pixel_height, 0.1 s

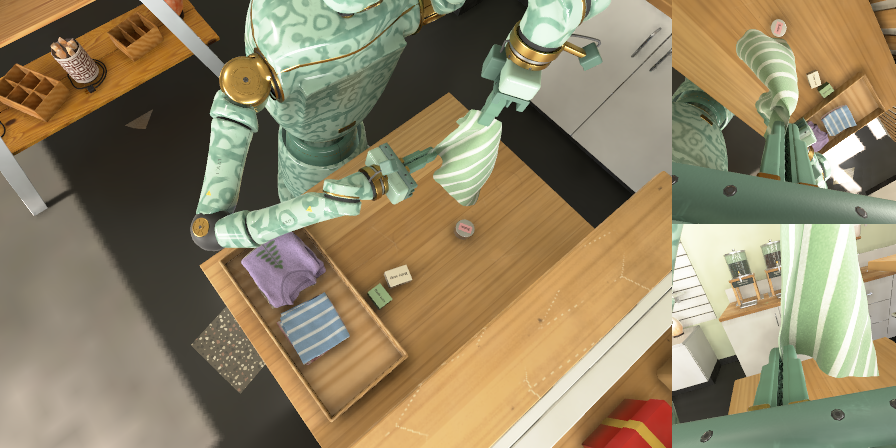R 186 717 414, 86 10 50, 50 0 -87, 2. L 244 550 391, -13 98 -12, -28 -15 -95, 2. Base. Camera 1011, -1 94 34, 100 1 0

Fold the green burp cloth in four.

R428154294500500500498 L486115461500500500499 B500500500
